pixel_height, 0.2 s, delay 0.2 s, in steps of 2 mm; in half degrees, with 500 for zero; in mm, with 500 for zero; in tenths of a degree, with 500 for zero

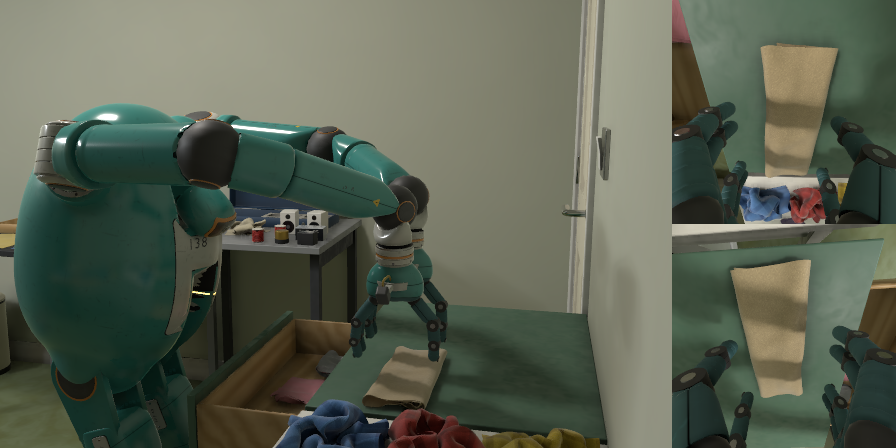R 94 409 1152, 2 100 7, -96 0 28, 105, tips 0 -62 146, 12 61 147, -12 60 147. L 119 409 1243, -1 100 -6, 96 -1 -28, 106, tips 0 62 146, 12 -61 146, -12 -61 146. Base. Camera 1299, 0 17 98, 100 1 0

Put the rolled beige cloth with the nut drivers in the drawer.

R401356439500500500501t500499500i500500500m500500500 L412338439500500499501t500500500i500500500m500500500
